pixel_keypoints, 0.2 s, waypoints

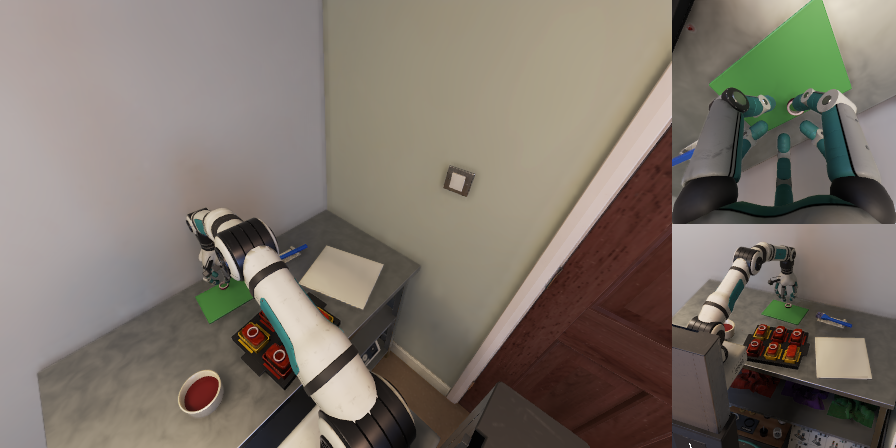R -418 189 994, 1 79 62, -69 -44 57, 44, tips 0 -30 147, 29 -9 147, 17 24 147, -18 25 147, -28 -9 146. Base. Camera 866, 0 -78 -62

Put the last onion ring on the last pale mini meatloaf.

R375542529387581532380570524t500499500i500501501m500500500r500500500l500499501 B500500500
